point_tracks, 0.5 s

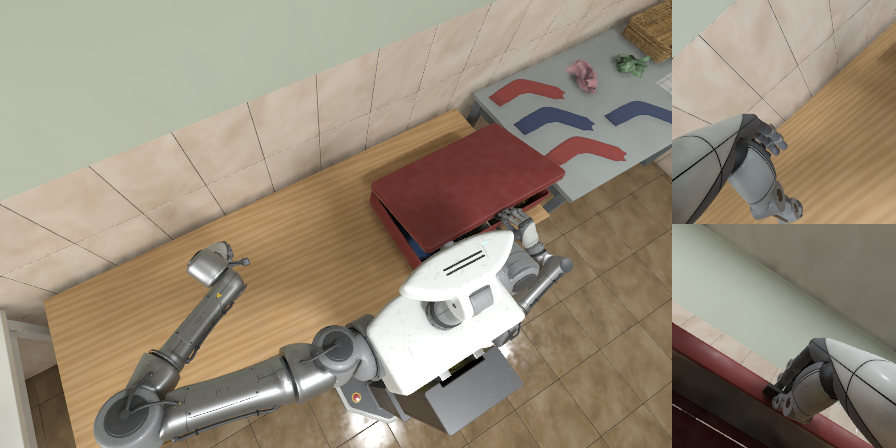R 631 -31 1336, -54 -60 58, -14 -62 -77, 2, tips 17 39 134, 24 57 135, 7 58 135, -12 58 131. L -322 133 1083, 7 57 82, 36 75 -55, 74, tips 11 -6 134, 24 -96 135, 7 -96 135, -11 -96 131. Base. Camera 1459, 1 -40 -92
0: (529.0, 234.4, 1.266)
1: (500.9, 216.6, 1.345)
2: (502.3, 212.9, 1.328)
3: (0.017, 0.039, 0.134)
4: (0.024, 0.057, 0.135)
5: (0.007, 0.058, 0.135)
6: (-0.012, 0.058, 0.131)
10: (216.7, 246.3, 0.985)
11: (233.1, 279.2, 1.057)
12: (227.2, 254.1, 1.109)
13: (0.011, -0.006, 0.134)
14: (0.024, -0.096, 0.135)
15: (0.007, -0.096, 0.135)
16: (-0.011, -0.096, 0.131)
base: (0.000, 0.000, 0.000)

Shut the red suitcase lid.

0: (522.3, 245.4, 1.326)
1: (496.4, 225.6, 1.394)
2: (497.9, 222.8, 1.377)
3: (0.023, 0.075, 0.117)
4: (0.021, 0.039, 0.126)
5: (0.006, 0.048, 0.130)
6: (-0.011, 0.056, 0.131)
10: (216.5, 246.5, 0.984)
11: (232.9, 279.4, 1.057)
12: (227.0, 254.3, 1.109)
14: (0.025, -0.096, 0.135)
16: (-0.011, -0.097, 0.132)
